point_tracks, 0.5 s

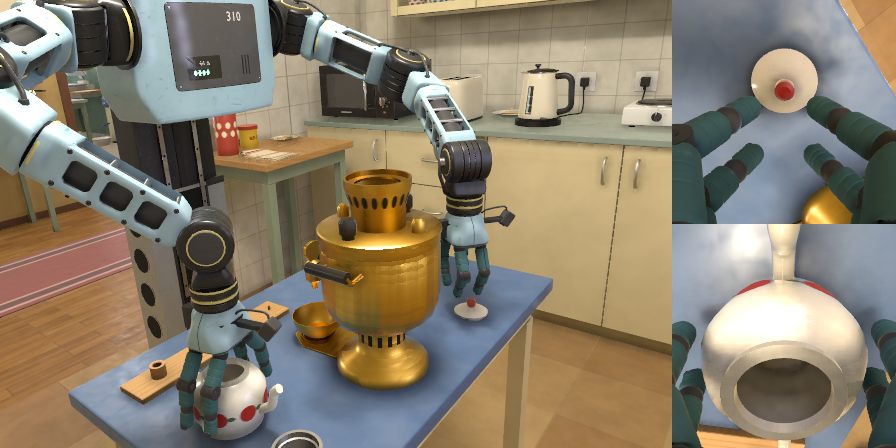R -144 226 692, 6 94 32, -42 32 -85, 112, tips 18 -64 131, 19 64 131, -19 64 131, -19 -64 131. L 224 104 910, 6 94 33, 18 31 -93, 28, tips 19 22 131, 19 -23 131, -19 -22 131, -19 22 131. Base. Camera 476, -6 -94 -33
0: (216.5, 311.6, 0.653)
1: (255.1, 363.8, 0.748)
2: (196.2, 422.0, 0.636)
3: (0.018, -0.064, 0.131)
4: (0.019, 0.064, 0.131)
5: (-0.019, 0.064, 0.131)
6: (-0.019, -0.064, 0.131)
10: (462.8, 217.8, 0.871)
11: (466.9, 287.6, 0.888)
12: (455.6, 276.2, 0.933)
13: (0.019, 0.022, 0.131)
14: (0.019, -0.023, 0.131)
15: (-0.019, -0.022, 0.131)
16: (-0.019, 0.022, 0.131)
base: (0.000, 0.000, 0.000)

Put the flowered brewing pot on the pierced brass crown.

0: (216.6, 311.4, 0.653)
1: (250.8, 367.9, 0.738)
2: (202.1, 416.1, 0.645)
3: (0.018, -0.052, 0.131)
4: (0.019, 0.053, 0.131)
5: (-0.019, 0.052, 0.131)
6: (-0.019, -0.053, 0.131)
10: (462.8, 217.9, 0.870)
11: (466.9, 287.8, 0.886)
12: (455.6, 276.3, 0.931)
14: (0.019, -0.022, 0.131)
16: (-0.019, 0.023, 0.131)
